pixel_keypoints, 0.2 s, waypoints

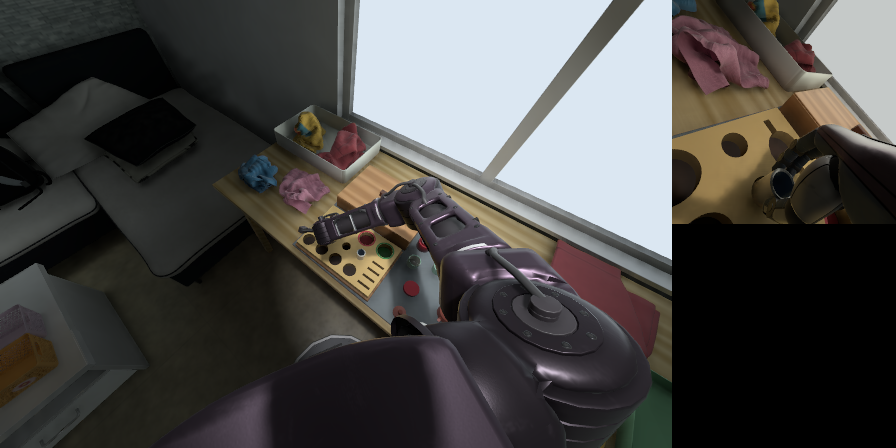R -9 33 806, -1 53 85, 34 -80 50, 22, tips 11 21 104, 20 55 105, 5 56 105, -9 36 47, -19 35 43. Base. Head -21 57. Camera 1510, 0 -54 -84

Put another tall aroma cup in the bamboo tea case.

R497485503495517507497508498t501515496i499491498m500494498r500500500l500500500 E501500
